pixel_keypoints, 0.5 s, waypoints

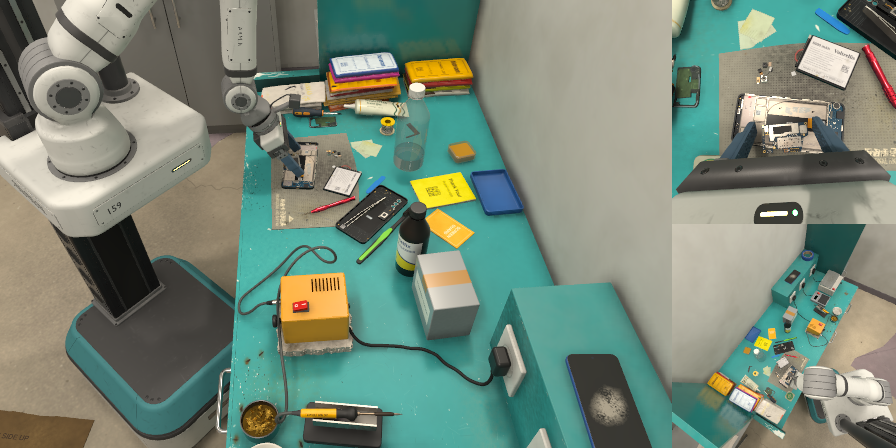R -93 -154 1284, 48 54 69, 14 74 -66, 80. Camera 869, 0 -67 -74

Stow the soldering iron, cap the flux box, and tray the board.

R431352501458385497462419505
